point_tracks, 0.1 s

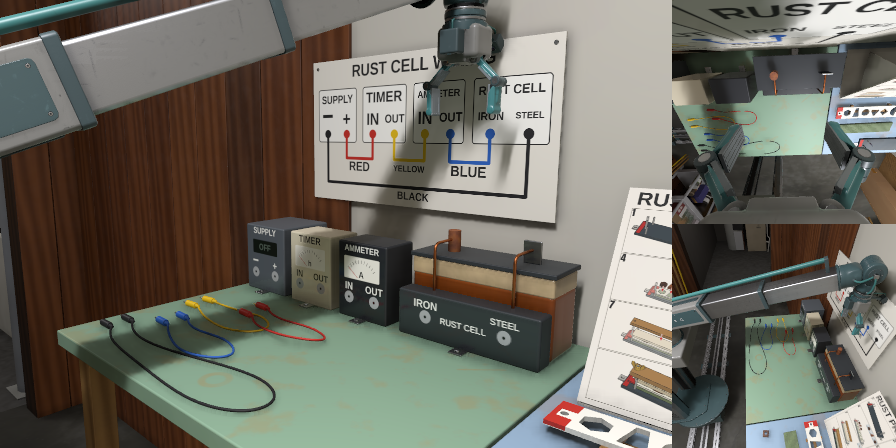R 201 -174 874, 0 99 16, 72 11 -68, 96. Camera 1141, 0 -99 -16
0: (463.6, 35.8, 0.855)
1: (430.4, 115.0, 0.914)
2: (494.5, 113.2, 0.835)

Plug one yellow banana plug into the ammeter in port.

0: (463.6, 35.8, 0.855)
1: (440.6, 114.7, 0.900)
2: (482.6, 113.6, 0.848)
